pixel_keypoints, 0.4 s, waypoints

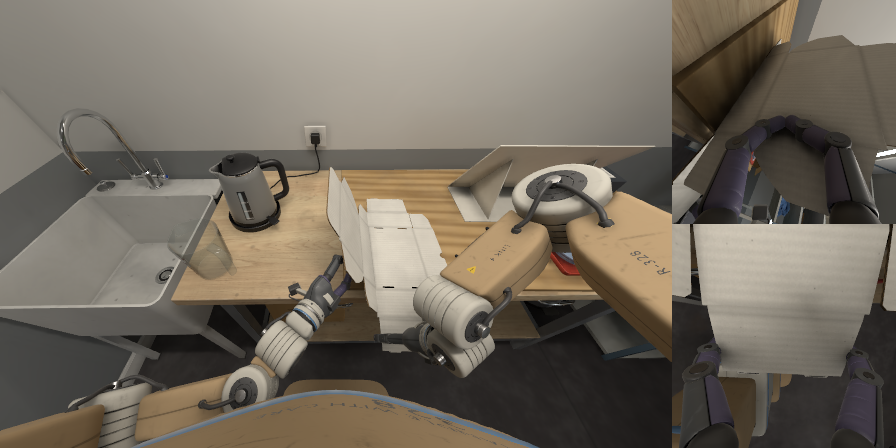R 177 276 543, -2 43 90, 100 1 1, 126, tips 0 -76 145, 0 75 145. L 36 94 542, 55 -51 66, -22 -85 -47, 0, tips 0 9 144, 0 -5 146. Base. Head 0 48. Camera 593, 0 -67 -75

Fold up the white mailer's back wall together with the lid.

R590670501543669501599667501t500534508i500449507 L504601470531547481529559491t500479486i500531477 B500500500 E501499
